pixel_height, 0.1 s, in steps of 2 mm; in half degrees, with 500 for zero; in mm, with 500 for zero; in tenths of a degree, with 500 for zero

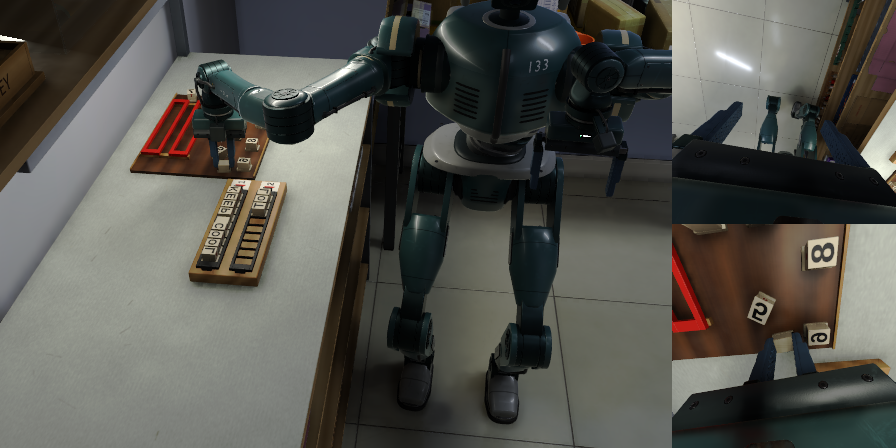R -264 938 1424, -1 100 -1, 100 1 0, 24. L 378 721 1015, 0 100 0, -98 0 19, 110. Base. Camera 1790, -1 62 79, 100 1 0

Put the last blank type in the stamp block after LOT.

R222155433500500500488 L571183535 B500500500
